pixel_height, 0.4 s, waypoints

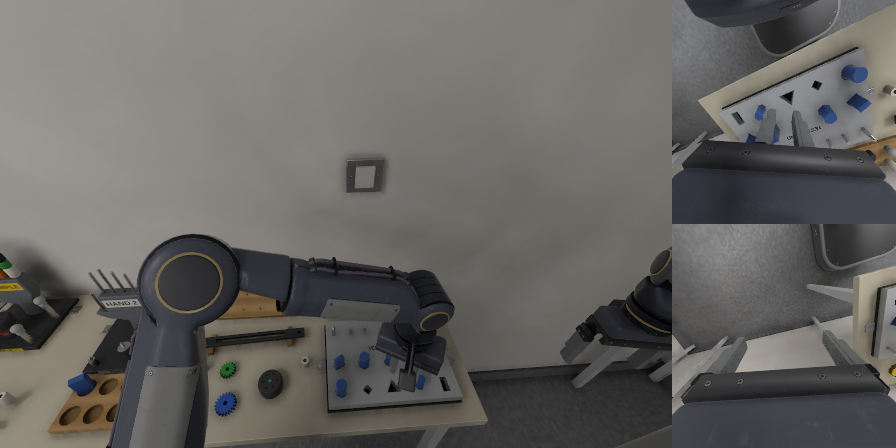R 494 506 257, 0 100 0, -99 0 10, 110. L 132 563 261, 0 100 0, -91 0 43, 23. Base. Camera 658, 0 60 80, 100 0 0

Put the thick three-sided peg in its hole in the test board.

R601356153500500500500 L328367099500498501506 B500500500
